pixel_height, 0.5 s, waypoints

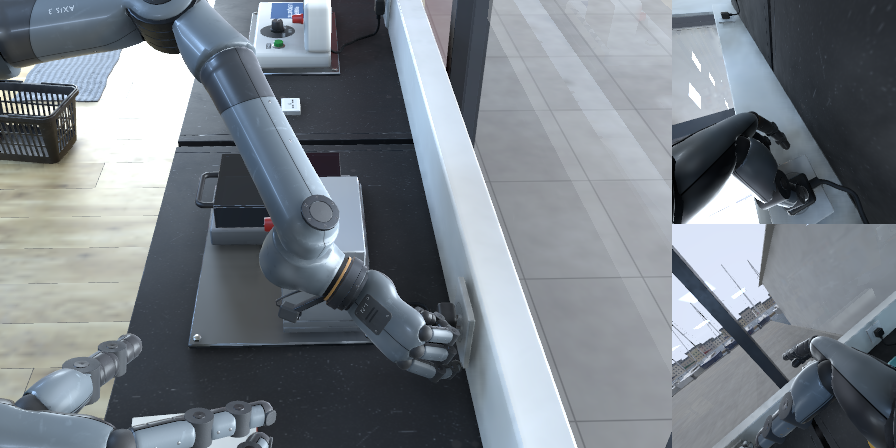R -95 379 339, 59 29 75, 79 -1 -61, 96, tips 17 -13 122, 29 106 123, 6 107 125, -18 107 121. L 138 677 683, 79 49 37, -37 -9 92, 39, tips 21 -5 123, 26 -77 125, 6 -44 75, -13 -40 66. Camera 758, 0 59 81, 100 -1 0

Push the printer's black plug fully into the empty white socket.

R184386379500500500500 L458338079500503499481t488470496i500500500m500500500r500500500
